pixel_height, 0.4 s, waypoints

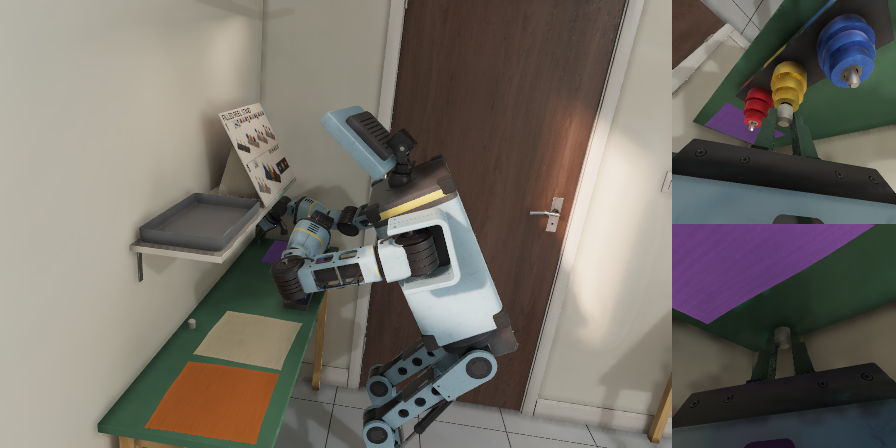R -277 780 1983, -49 84 23, -42 0 -91, 20. L -50 688 1550, -21 88 43, -89 1 -46, 21. Base. Camera 804, 3 33 95, 100 -9 0

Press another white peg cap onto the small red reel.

R259236031500499500480 L304262116501500500527 B500500500
